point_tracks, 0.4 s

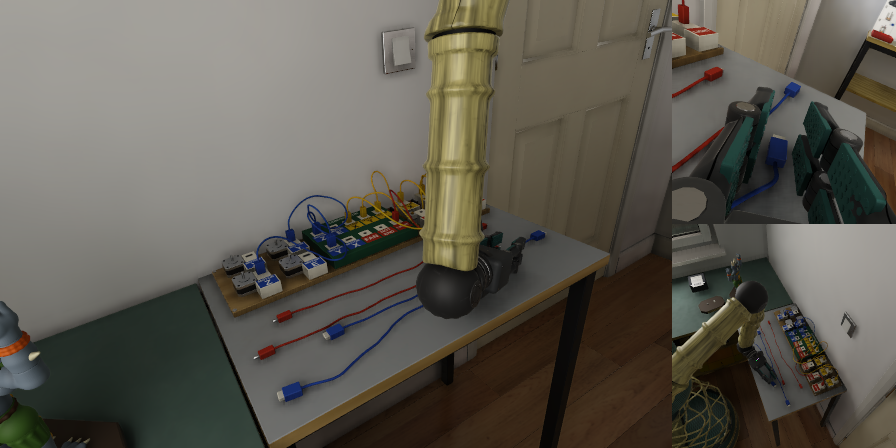R 309 47 728, 66 -18 73, 75 23 -62, 28. Base. Camera 1174, -11 -88 -46
0: (478.4, 265.8, 0.640)
1: (491.4, 245.1, 0.743)
2: (518.2, 252.2, 0.713)
base: (0.000, 0.000, 0.000)

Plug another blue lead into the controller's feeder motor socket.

0: (481.3, 271.9, 0.647)
1: (493.5, 250.5, 0.750)
2: (520.1, 257.7, 0.720)
